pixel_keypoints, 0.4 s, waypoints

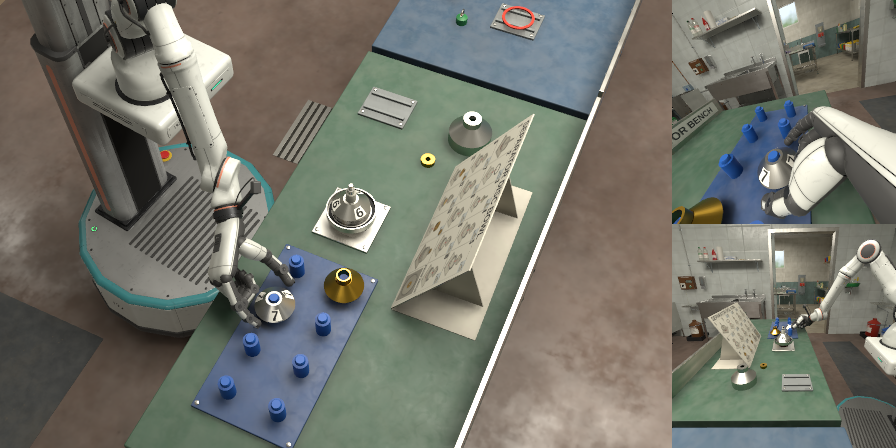R -141 163 1858, 67 70 26, -55 70 -46, 67, tips 21 6 177, 21 126 178, 9 62 105, -14 57 94, -30 56 84. Base. Camera 1671, -2 -56 -83

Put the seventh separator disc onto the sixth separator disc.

R397557500448591501423638500t500500500i500500500m500500500r500500500l500500500
